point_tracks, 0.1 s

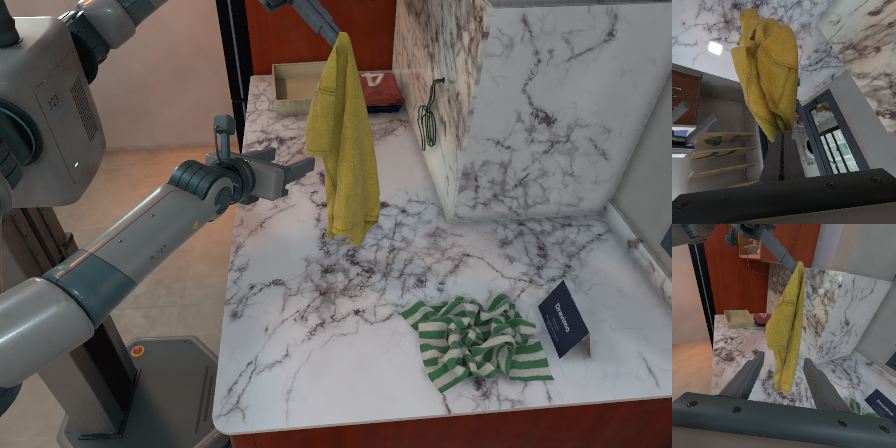R -85 -118 916, 39 -28 88, 91 27 -32, 70. L 1 -361 976, 66 75 0, 65 -58 49, 3. Base. Camera 959, -1 -75 -66
0: (253.3, 171.0, 0.811)
1: (267.0, 153.1, 0.930)
2: (310.5, 164.2, 0.901)
10: (294.5, -8.3, 0.976)
11: (339.1, 35.6, 0.981)
12: (331.5, 40.2, 0.970)
base: (0.000, 0.000, 0.000)

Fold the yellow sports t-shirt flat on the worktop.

0: (250.8, 150.7, 0.811)
1: (266.6, 133.0, 0.928)
2: (309.6, 144.3, 0.898)
10: (290.5, 3.9, 0.976)
11: (338.3, 45.0, 0.993)
12: (333.0, 49.5, 0.981)
